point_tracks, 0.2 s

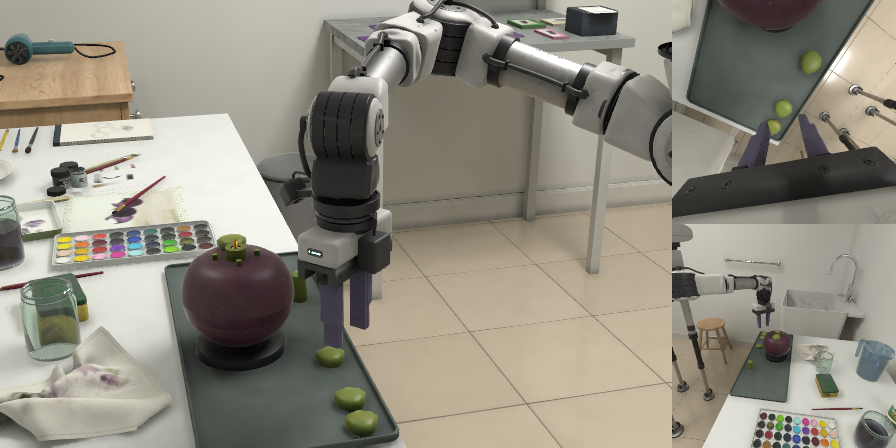R 12 110 999, 1 93 37, 56 -31 77, 40. Camera 568, -1 -93 -37
0: (345.2, 221.5, 0.954)
1: (330.2, 336.3, 0.976)
2: (361.0, 314.0, 1.022)

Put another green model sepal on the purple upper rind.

0: (347.4, 227.4, 0.954)
1: (332.5, 342.2, 0.975)
2: (363.2, 319.7, 1.021)
